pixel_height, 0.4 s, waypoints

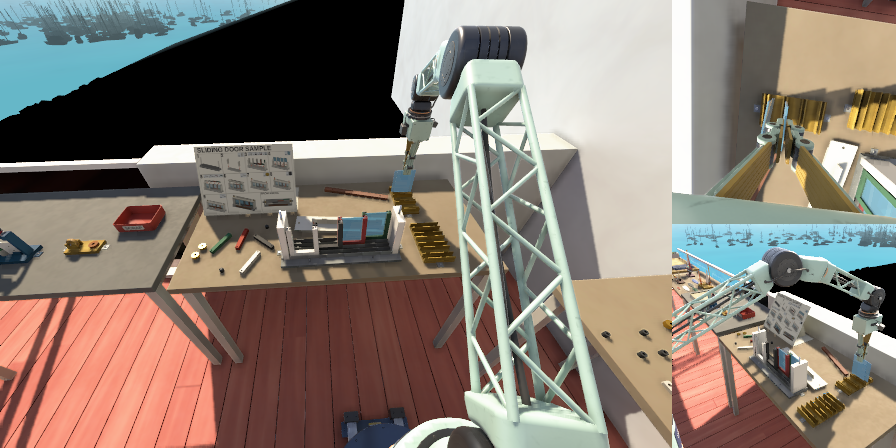R 320 621 1005, 0 100 1, 7 1 -100, 3. Base. Camera 782, 0 69 72, 100 0 0

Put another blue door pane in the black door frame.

R391164244499500503497
